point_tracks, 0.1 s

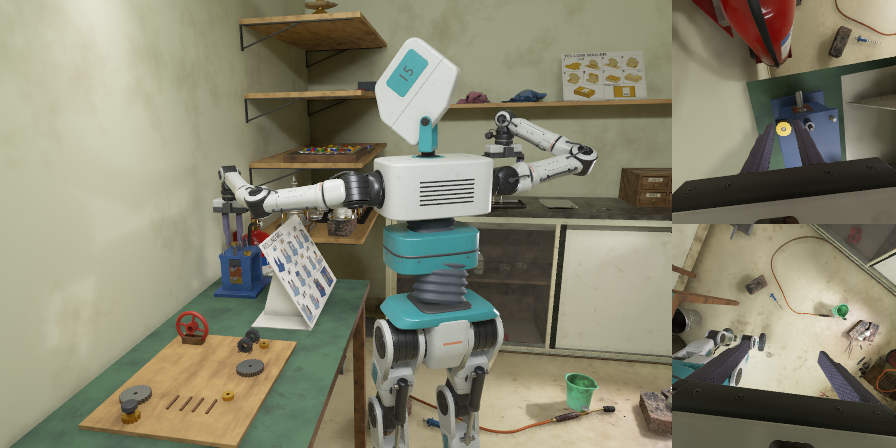R 623 -133 1795, 2 97 24, 97 -8 22, 128. L -385 69 1799, 3 97 24, 98 3 -22, 36. Base. Camera 659, -2 -97 -24
0: (501.9, 155.8, 1.766)
1: (482.1, 188.9, 1.779)
2: (517.3, 186.5, 1.811)
10: (230.9, 210.1, 1.770)
11: (240.3, 241.4, 1.793)
12: (226.5, 240.8, 1.805)
base: (0.000, 0.000, 0.000)

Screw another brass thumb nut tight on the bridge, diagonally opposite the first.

10: (230.9, 210.1, 1.770)
11: (235.9, 241.1, 1.798)
12: (230.9, 241.0, 1.801)
